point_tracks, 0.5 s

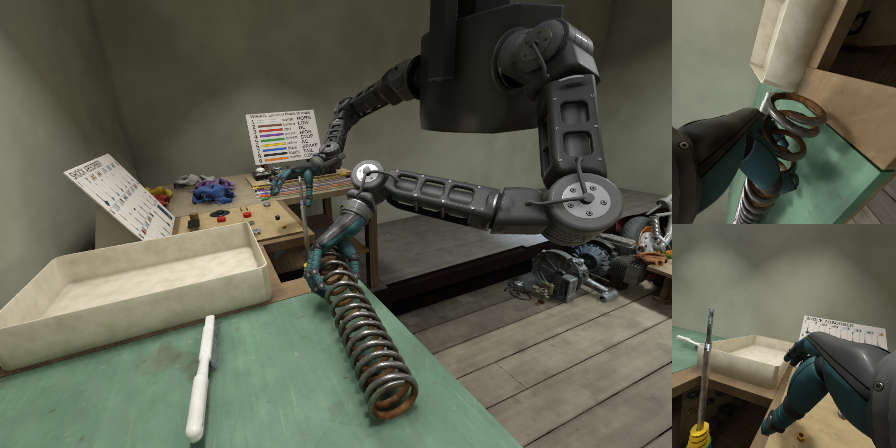R -129 -80 952, -16 93 -32, -84 -30 -46, 92, tips 15 -6 124, 21 101 125, 4 101 125, -12 101 121. L 4 121 606, 19 96 -21, 96 -14 22, 43, tips 16 -19 123, 22 -75 124, 4 -79 125, -12 -71 121. Base. Camera 1182, -7 -94 -35
0: (299.8, 161.2, 0.991)
1: (308.3, 202.4, 0.978)
2: (274.6, 189.6, 0.927)
3: (0.015, -0.006, 0.124)
4: (0.021, 0.101, 0.125)
5: (0.004, 0.101, 0.125)
6: (-0.012, 0.101, 0.121)
10: (325.5, 226.1, 0.631)
11: (352.9, 283.7, 0.613)
12: (321.0, 289.9, 0.599)
13: (0.016, -0.019, 0.123)
14: (0.022, -0.075, 0.124)
15: (0.004, -0.079, 0.125)
16: (-0.012, -0.071, 0.121)
base: (0.000, 0.000, 0.000)

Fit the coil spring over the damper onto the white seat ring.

0: (299.6, 161.2, 0.990)
1: (308.1, 202.4, 0.977)
2: (274.3, 189.6, 0.926)
6: (-0.012, 0.100, 0.121)
10: (324.4, 219.5, 0.623)
11: (347.9, 278.6, 0.607)
12: (323.2, 283.2, 0.596)
13: (0.018, -0.057, 0.111)
14: (0.020, -0.048, 0.117)
15: (0.005, -0.064, 0.121)
16: (-0.012, -0.067, 0.120)
